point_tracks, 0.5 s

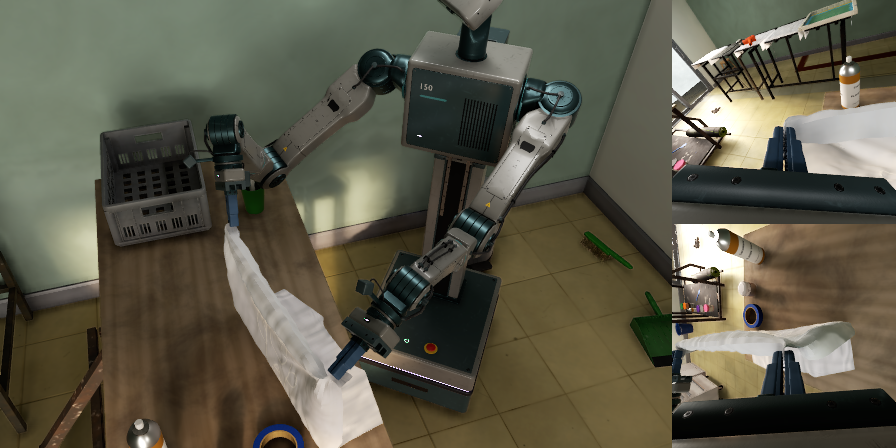R -237 -6 1437, 7 99 11, -38 -7 92, 2. L 2 274 1162, -66 72 -22, -51 -21 83, 2. Camera 1298, 0 -74 -68
0: (227.7, 168.3, 1.424)
1: (233.4, 220.6, 1.427)
2: (231.2, 219.9, 1.448)
10: (377.3, 321.3, 1.189)
11: (332.9, 367.2, 1.171)
12: (339.0, 372.1, 1.153)

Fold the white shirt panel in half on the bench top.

0: (218.0, 199.6, 1.448)
1: (220.0, 251.0, 1.459)
2: (217.5, 248.6, 1.481)
10: (353.3, 353.3, 1.241)
11: (311.7, 399.1, 1.206)
12: (319.2, 403.5, 1.186)
